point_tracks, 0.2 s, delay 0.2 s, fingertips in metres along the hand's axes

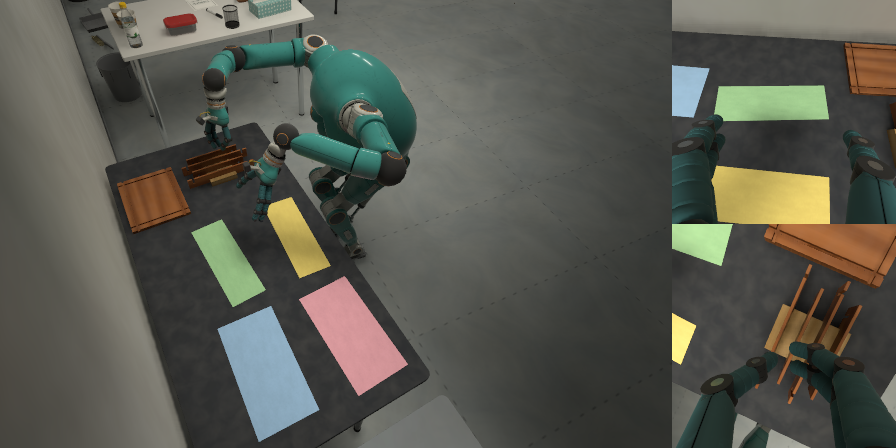R -414 -281 1476, -10 77 63, -83 -41 37, 12, tips 0 -15 145, 12 14 146, -12 14 146. L -261 -72 1250, -53 72 44, -49 -69 53, 126, tips 0 75 145, 12 -74 147, -12 -74 147. Base. Camera 1136, 4 -62 -78
0: (216.1, 112.4, 1.401)
1: (221.9, 145.6, 1.471)
2: (215.4, 142.5, 1.482)
3 thumb: (0.000, -0.015, 0.145)
4 index: (0.012, 0.014, 0.146)
5 middle: (-0.012, 0.014, 0.146)
10: (266.5, 168.0, 1.197)
11: (239.2, 183.6, 1.289)
12: (257.8, 215.6, 1.211)
13 thumb: (0.000, 0.075, 0.145)
14 index: (0.012, -0.074, 0.147)
15 middle: (-0.012, -0.074, 0.147)
base: (0.000, 0.000, 0.000)

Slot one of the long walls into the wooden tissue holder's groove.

0: (205.4, 129.1, 1.388)
1: (213.1, 159.5, 1.470)
2: (209.6, 154.4, 1.487)
10: (266.5, 168.0, 1.197)
11: (239.2, 183.6, 1.289)
12: (257.8, 215.6, 1.212)
